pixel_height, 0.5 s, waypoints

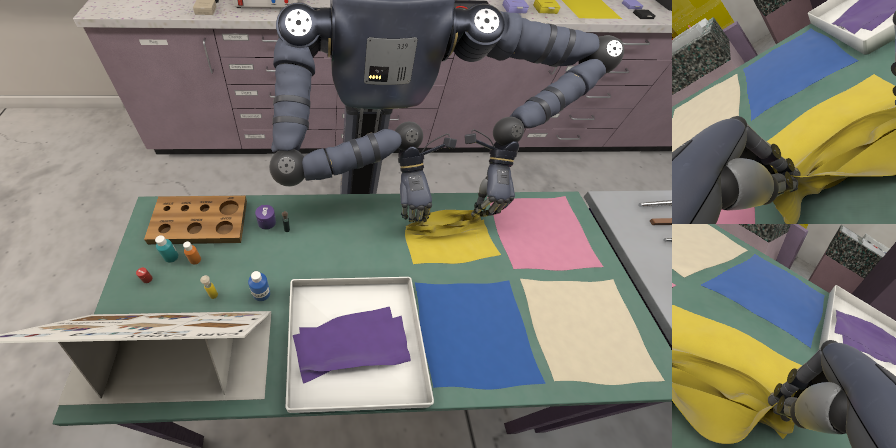R 257 768 599, 20 98 -5, 5 -6 -100, 0, tips 14 49 124, 22 52 126, 3 45 124, -13 47 122, -28 49 109. L 415 769 623, -19 98 -7, -5 6 100, 0, tips 16 -47 125, 23 -53 127, 3 -46 125, -13 -47 122, -27 -49 109. Base. Camera 826, 2 80 59, 100 -3 0

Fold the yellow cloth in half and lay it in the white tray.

R423208089502500501500t507537478i497475488m502490494r500500500l500500500 L481204088501500500500t504462478i495525488m502511494r500499500l500500500 B500500500
